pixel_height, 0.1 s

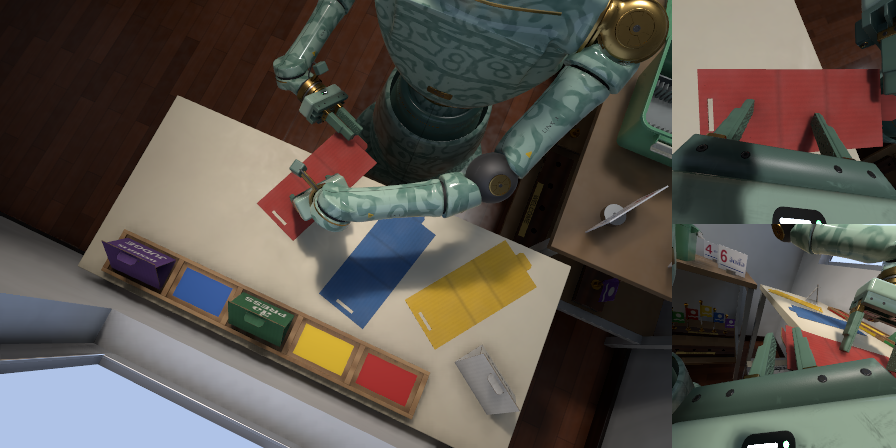R 42 1044 465, 69 0 -72, -61 -52 -59, 24. L -50 1045 326, -25 87 43, 86 0 50, 80. Base. Camera 1062, 0 97 23, 100 0 0

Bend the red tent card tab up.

R349127014468500533500 L311189013500500499500 B500500500
